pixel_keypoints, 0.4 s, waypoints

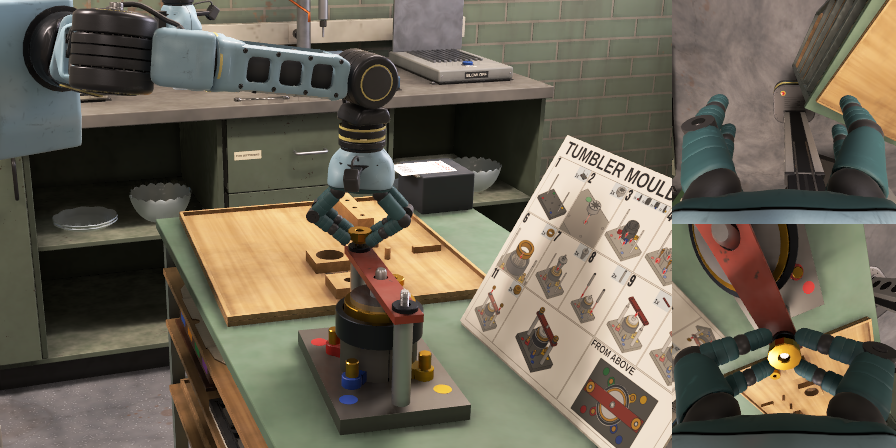R 31 29 1254, -1 95 32, -99 -7 15, 19, tips 19 -18 109, 19 17 109, -19 18 109, -19 -18 109. L -298 -287 1844, -1 95 32, 68 24 -69, 112, tips 19 66 131, 19 -66 131, -19 -66 131, -19 66 131. Base. Camera 576, 1 -95 -32

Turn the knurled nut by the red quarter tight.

R523398501531524517514538484t500500500i500501500m500500500r500500500 L343182500 B500500500
